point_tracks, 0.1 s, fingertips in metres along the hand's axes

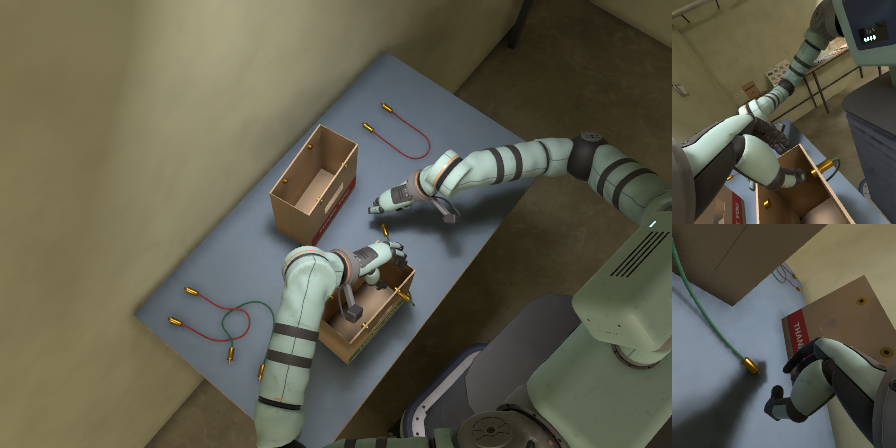R 112 -31 1383, -4 19 98, -98 17 -8, 12, tips 14 22 90, 14 57 92, 5 37 62. L 97 89 1148, 38 43 81, -65 75 -10, 32, tips 13 -17 105, 17 -62 105, 3 -62 105. Base. Camera 1310, 0 -39 -92
0: (395.3, 195.2, 1.266)
1: (395.1, 207.3, 1.385)
2: (380.3, 209.8, 1.382)
3 thumb: (0.014, 0.022, 0.090)
4 index: (0.014, 0.057, 0.092)
5 middle: (0.005, 0.037, 0.062)
10: (366.7, 245.7, 1.050)
11: (380.6, 284.7, 1.146)
12: (399.7, 262.1, 1.151)
13 thumb: (0.013, -0.017, 0.105)
14 index: (0.017, -0.062, 0.105)
15 middle: (0.003, -0.062, 0.105)
base: (0.000, 0.000, 0.000)

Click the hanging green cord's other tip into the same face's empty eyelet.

0: (394.8, 197.0, 1.267)
1: (394.5, 209.0, 1.386)
2: (379.9, 211.6, 1.384)
3 thumb: (0.014, 0.022, 0.091)
10: (366.4, 245.6, 1.051)
11: (380.4, 284.5, 1.146)
12: (399.4, 262.0, 1.151)
13 thumb: (0.014, -0.017, 0.105)
14 index: (0.018, -0.062, 0.105)
15 middle: (0.004, -0.062, 0.106)
